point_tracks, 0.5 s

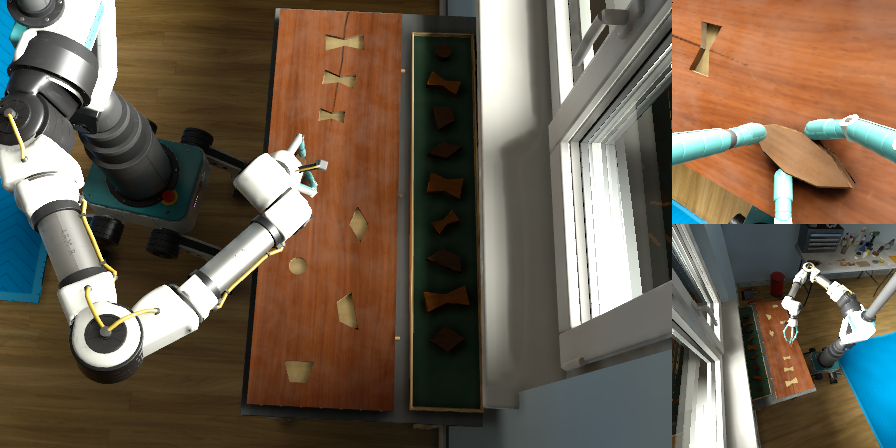R -78 -123 1437, 16 -18 97, -29 93 22, 38, tips 0 -23 199, 23 13 199, -23 12 199. Base. Camera 1377, 0 -31 -95
0: (284.7, 170.3, 1.321)
1: (301.6, 151.2, 1.431)
2: (294.0, 177.4, 1.444)
3: (0.000, -0.023, 0.199)
4: (0.023, 0.013, 0.199)
5: (-0.023, 0.012, 0.199)
base: (0.000, 0.000, 0.000)

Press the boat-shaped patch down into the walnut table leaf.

0: (281.7, 170.0, 1.298)
1: (297.9, 154.9, 1.410)
2: (292.6, 173.0, 1.419)
3: (0.000, -0.020, 0.198)
4: (0.017, 0.010, 0.198)
5: (-0.016, 0.009, 0.198)
